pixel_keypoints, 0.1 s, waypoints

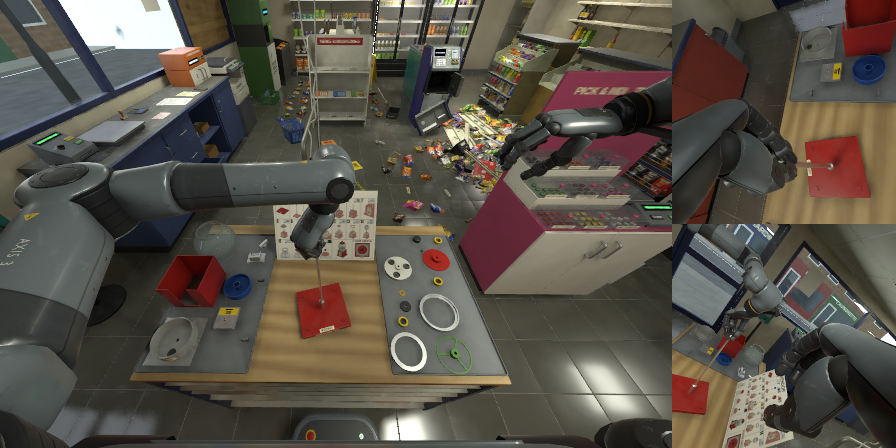R 360 -112 441, -40 58 71, -90 -40 -17, 35, tips 17 21 124, 26 72 125, 6 72 124, -13 41 67. L -48 56 560, 23 51 83, 71 -67 22, 0, tips 18 -42 122, 24 -53 124, 6 -51 124, -14 -43 56. Base. Head 0 46. Camera 812, 0 -70 -72

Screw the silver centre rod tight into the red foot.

R754328500693424499669403498t500499500i500500500m500500500r500500500 L463495496485527499476538496t499510501i501492500m500489501r500502506 B500500500
